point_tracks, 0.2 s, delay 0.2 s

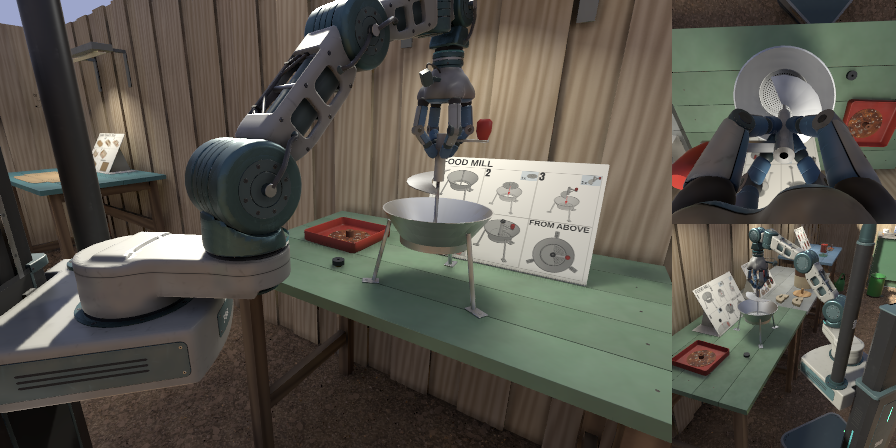R 223 -156 725, 1 96 29, -12 -28 95, 14, tips 0 -17 156, 17 0 157, 0 16 156, -16 0 156. Base. Camera 373, -1 -96 -29
0: (444.8, 88.5, 0.691)
1: (443.6, 149.8, 0.709)
2: (437.0, 148.6, 0.742)
3: (0.000, -0.017, 0.156)
4: (0.017, 0.000, 0.157)
5: (0.000, 0.016, 0.156)
6: (-0.016, 0.000, 0.156)
base: (0.000, 0.000, 0.000)

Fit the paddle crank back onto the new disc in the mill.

0: (444.4, 92.3, 0.693)
1: (441.9, 153.1, 0.718)
2: (438.0, 152.2, 0.737)
3: (0.000, 0.011, 0.137)
4: (-0.026, 0.001, 0.121)
5: (0.001, -0.025, 0.120)
6: (0.024, 0.001, 0.123)
